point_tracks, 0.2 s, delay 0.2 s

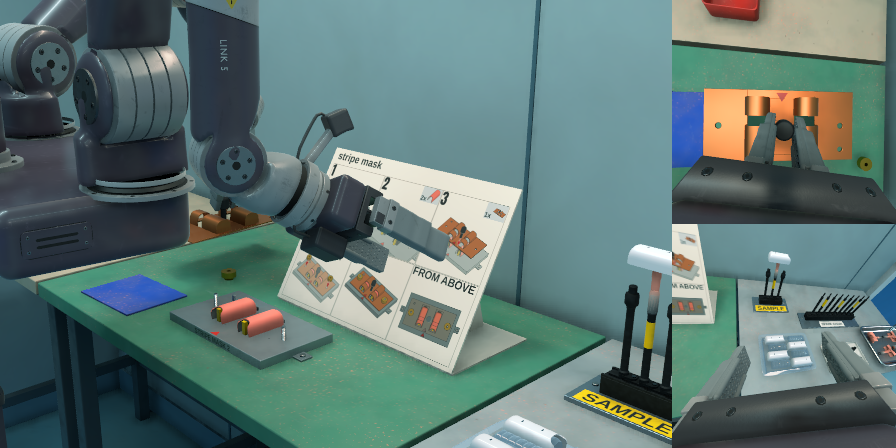R 73 29 906, 79 41 45, 54 -16 -82, 94. L -229 -46 1713, -26 74 62, 81 -18 56, 23. Base. Camera 595, 0 -96 -29
0: (313.4, 202.6, 0.853)
1: (372.7, 256.8, 0.953)
2: (438.0, 242.8, 0.860)
10: (233.1, 153.0, 1.639)
11: (231.4, 198.4, 1.725)
12: (212.5, 201.9, 1.701)
base: (0.000, 0.000, 0.000)

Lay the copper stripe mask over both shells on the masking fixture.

0: (314.0, 202.9, 0.853)
1: (373.1, 257.0, 0.953)
2: (438.6, 243.1, 0.860)
10: (247.9, 151.5, 1.562)
11: (229.9, 202.1, 1.628)
12: (223.6, 204.7, 1.611)
